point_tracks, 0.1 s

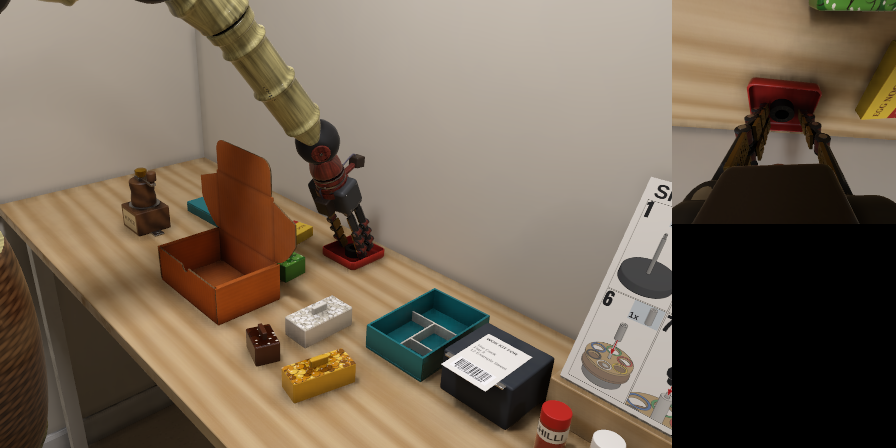R 36 39 1308, 25 68 69, -78 -27 56, 47. Base. Camera 625, 2 -90 -43
0: (337.8, 201.5, 1.226)
1: (364.5, 245.8, 1.289)
2: (339.4, 236.7, 1.327)
base: (0.000, 0.000, 0.000)

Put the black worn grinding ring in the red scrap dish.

0: (338.2, 193.9, 1.218)
1: (365.1, 238.8, 1.282)
2: (339.8, 229.8, 1.319)
